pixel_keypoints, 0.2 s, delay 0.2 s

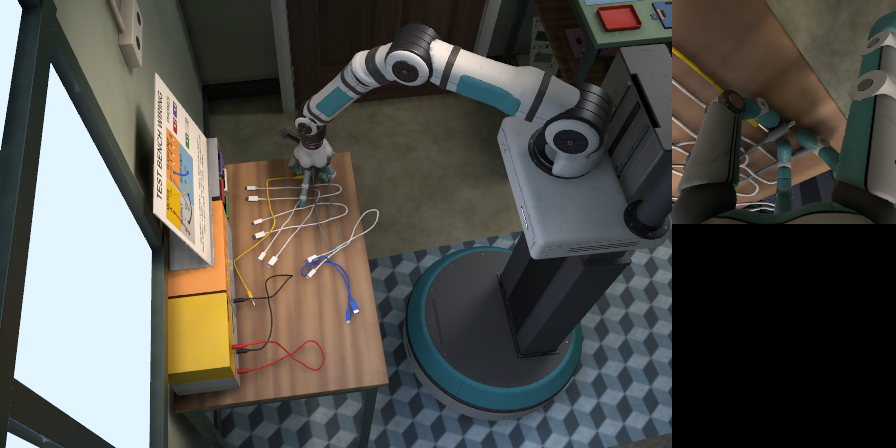R -62 -147 1905, 1 50 87, 100 -4 1, 29, tips 0 -22 133, 112 -36 130, 13 18 133, -13 18 133, -113 -36 129. Base. Camera 2360, 0 -50 -87

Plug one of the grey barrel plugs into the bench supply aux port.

R476387500467424500487422500t500500500i502499499m500500500r500500500l500500500 B500500500
